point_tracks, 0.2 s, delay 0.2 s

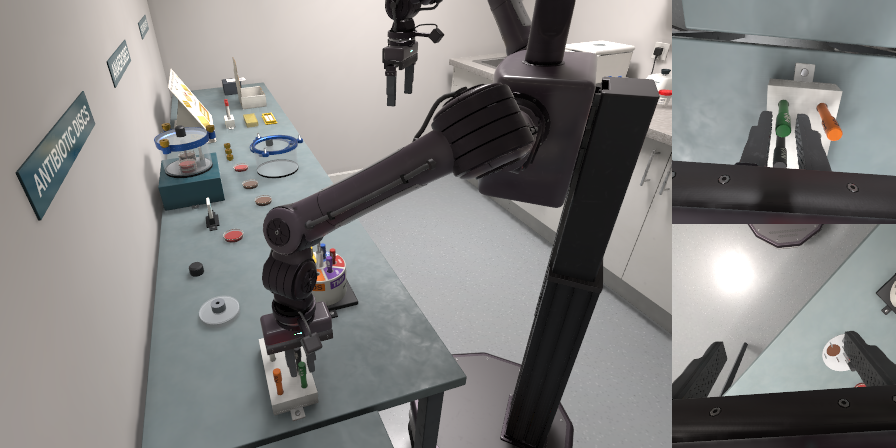R 164 -331 1091, 4 85 53, -47 48 -74, 110. L -61 252 757, 4 85 53, -96 19 -22, 21. Base. Camera 695, -4 -85 -53
0: (400.9, 43.6, 1.028)
1: (407.9, 87.5, 1.139)
2: (389.7, 100.7, 1.043)
10: (294.4, 315.8, 0.694)
11: (289.3, 368.2, 0.753)
12: (312.0, 362.0, 0.762)
base: (0.000, 0.000, 0.000)

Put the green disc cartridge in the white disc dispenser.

0: (401.1, 43.6, 1.028)
1: (408.1, 87.5, 1.139)
2: (389.9, 100.7, 1.043)
10: (295.1, 316.8, 0.696)
11: (289.8, 369.0, 0.755)
12: (312.4, 362.9, 0.765)
